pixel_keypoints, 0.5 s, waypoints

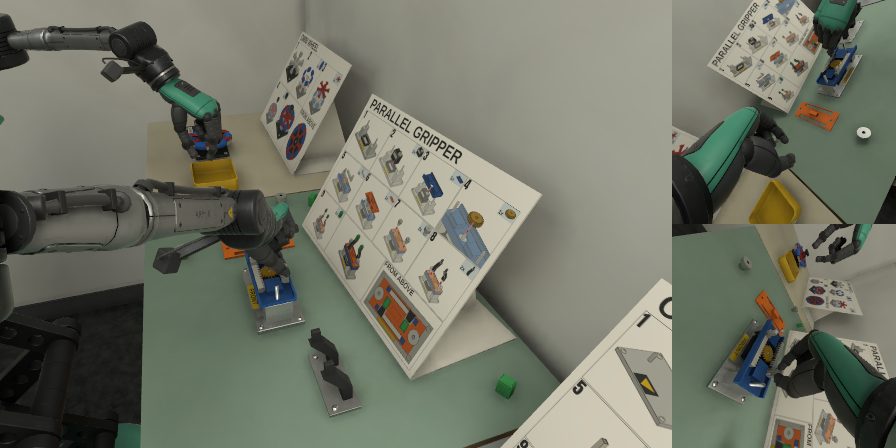R -84 64 698, 39 66 64, -30 -57 77, 0, tips 15 37 124, 16 56 125, 6 45 63, -10 43 56, -22 42 51. L -259 -137 864, -1 84 55, -98 -12 16, 9, tips 14 -30 124, 15 -63 126, 6 -44 74, -10 -40 66, -22 -40 59. Base. Camera 1342, 2 -84 -55

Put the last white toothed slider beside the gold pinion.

R406484500448569497444553502t501513496i502488495m500500500r500500500l500500500 L356300500360391499372394500t500500500i500500500m500501499r500500500l500500499 B500500500
